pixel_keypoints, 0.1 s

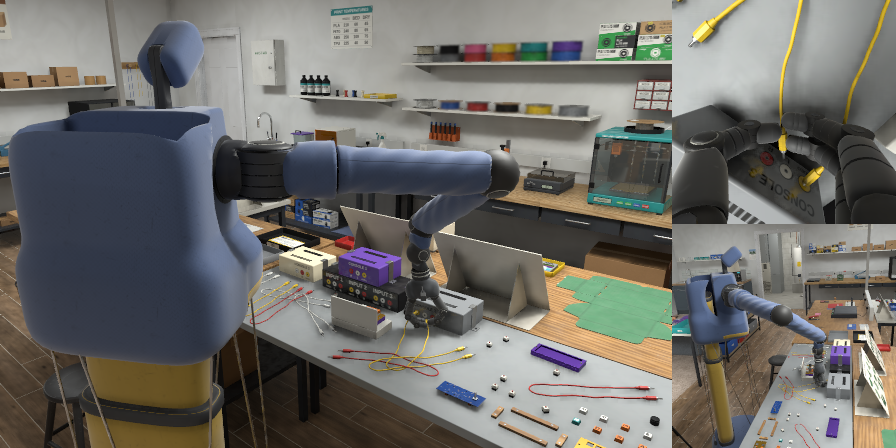R 308 344 1790, 15 95 28, -97 10 21, 2, tips 0 -14 158, 15 6 160, -15 13 160. Base. Camera 890, -1 -95 -30

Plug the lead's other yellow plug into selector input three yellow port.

R585598499591647500588646499t500502498i500498499m500498499 B500500500
